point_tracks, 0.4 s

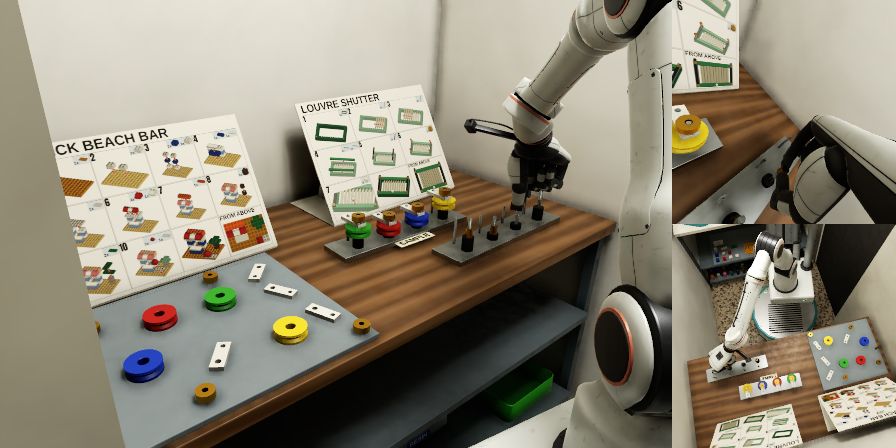R 409 -38 1151, 3 89 45, 52 -40 75, 1, tips 25 50 154, 26 81 156, 9 64 89, -14 61 79, -31 59 72. Base. Camera 1330, -1 -91 -41
0: (527.2, 154.2, 1.097)
1: (518.9, 207.7, 1.143)
2: (521.3, 204.2, 1.159)
3: (0.025, 0.050, 0.154)
4: (0.026, 0.081, 0.156)
5: (0.009, 0.064, 0.089)
6: (-0.014, 0.061, 0.079)
7: (-0.031, 0.059, 0.072)
base: (0.000, 0.000, 0.000)

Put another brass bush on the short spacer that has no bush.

0: (526.4, 158.5, 1.101)
1: (518.2, 211.6, 1.147)
2: (520.5, 208.2, 1.163)
3: (0.026, 0.055, 0.153)
4: (0.027, 0.076, 0.154)
7: (-0.030, 0.059, 0.072)
